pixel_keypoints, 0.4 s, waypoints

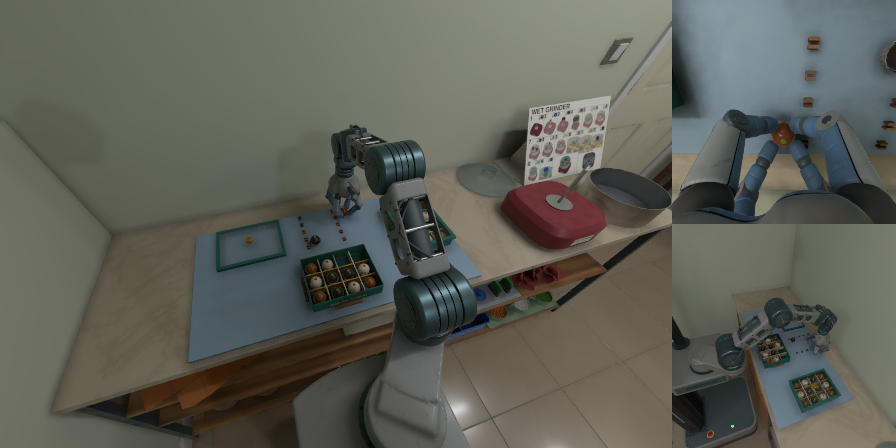R 27 -53 963, 0 69 73, -89 -34 31, 29, tips 0 -24 157, 23 0 158, 0 24 158, -25 0 157. Base. Camera 705, 0 -69 -73

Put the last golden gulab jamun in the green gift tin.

R507432485510475489502470484t500501500i496500498m500495498r504500498 B500500500
